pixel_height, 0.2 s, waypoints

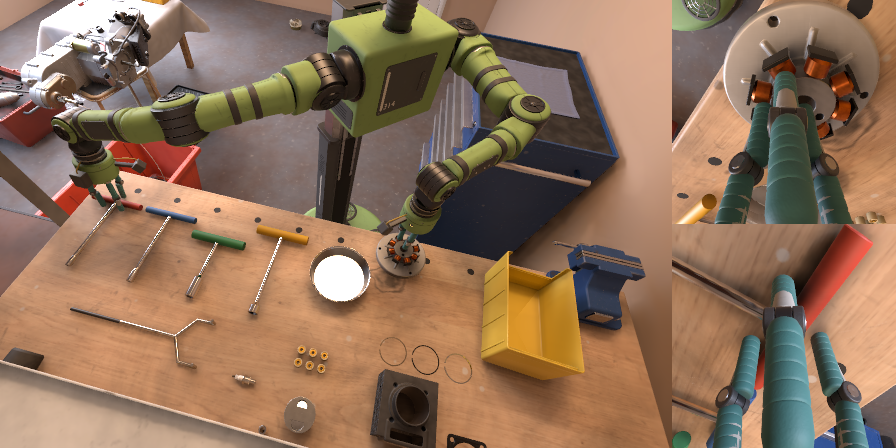R -544 742 534, -4 99 -16, -73 9 68, 47. L 240 701 424, 0 100 0, 80 0 -60, 20. Camera 760, 7 83 55, 100 -8 0

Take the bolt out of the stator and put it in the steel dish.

R114200017500500500501 L405239059500517500500
